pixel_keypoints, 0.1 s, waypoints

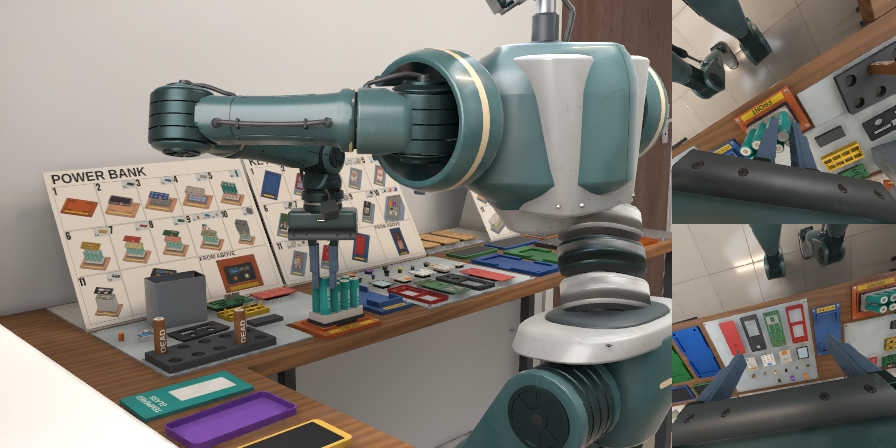R 200 -74 1456, 2 98 17, -76 13 -64, 110. L -19 95 1282, 2 98 18, -100 0 8, 17. Base. Camera 402, -2 -98 -17

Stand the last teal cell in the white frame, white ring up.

R604346500 L486487502482592501494592502 B500499500
